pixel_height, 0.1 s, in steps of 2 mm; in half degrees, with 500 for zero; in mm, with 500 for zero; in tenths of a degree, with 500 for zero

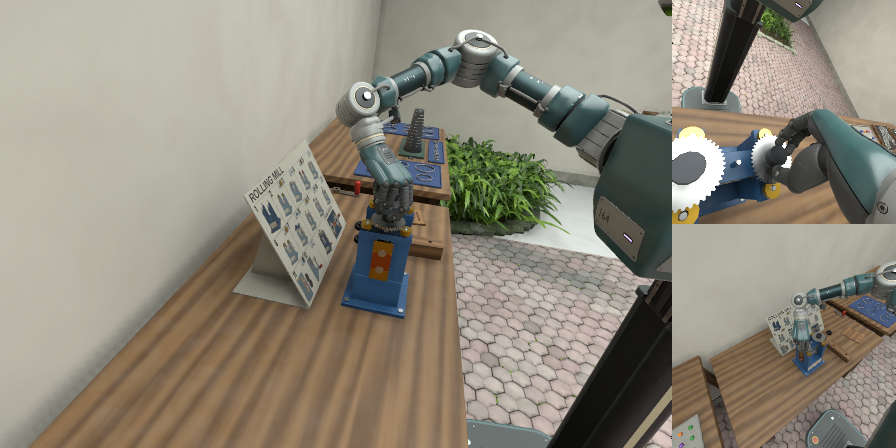R 135 350 685, 0 100 -2, 68 -1 -74, 22, tips 12 28 124, 25 67 126, 5 62 123, -10 43 56, -22 42 51. Base. Camera 1362, 4 49 87, 100 -8 0

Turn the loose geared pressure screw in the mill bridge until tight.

R388210506501495501502t501499500i500502500m500502500r500500500l501499501 B500500500
